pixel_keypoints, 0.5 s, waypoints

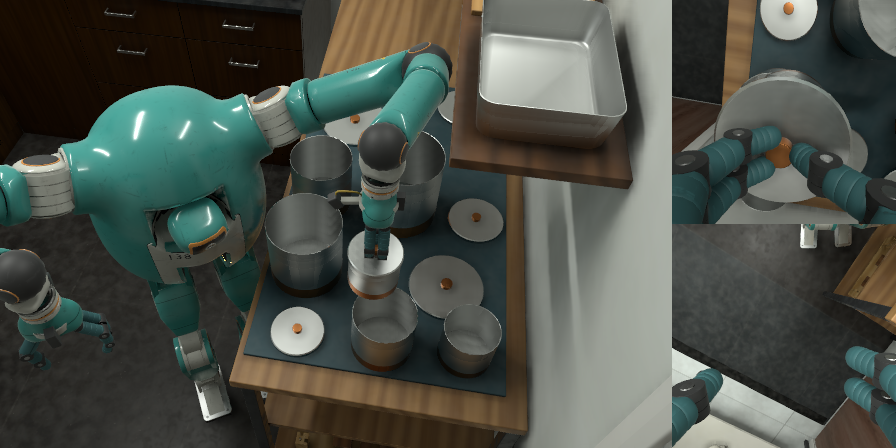R -439 215 1018, 0 61 79, 91 -32 25, 82, tips 0 -50 146, 12 49 147, -12 49 147. L 71 37 1076, 0 64 76, 6 -76 64, 7, tips 0 12 144, 12 -10 146, -12 -13 147. Base. Camera 2051, 0 -61 -79

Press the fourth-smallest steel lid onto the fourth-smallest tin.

R214637500207707499272671501t500499500i500500500m500500500 L593489557586544550586557555t500481491i500515494m500517492 B500500500
